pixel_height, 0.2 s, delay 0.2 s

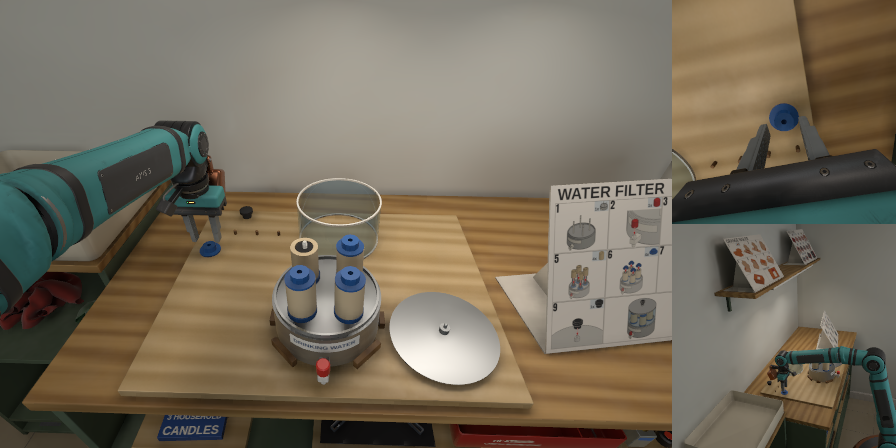R -292 510 618, 0 100 -1, -100 0 3, 41. Camera 573, 0 61 79, 100 -1 0

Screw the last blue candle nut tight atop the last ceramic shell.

R206239050500500500500
